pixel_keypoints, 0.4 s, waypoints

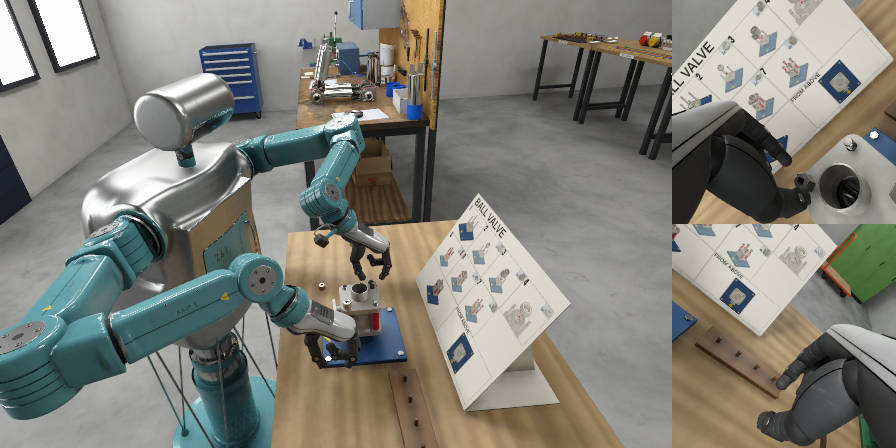R -1 234 693, 6 86 51, 100 -3 -7, 16, tips 15 25 124, 15 69 125, 6 43 74. L 83 117 935, 5 86 51, -100 5 2, 16, tips 15 -25 124, 15 -69 126, 6 -44 74. Base. Camera 740, -5 -86 -51

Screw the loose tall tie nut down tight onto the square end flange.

R494624500487703500510703500t500500500i500499500m500500500 L534512504526580500544575508t500500501i500500500m500500500
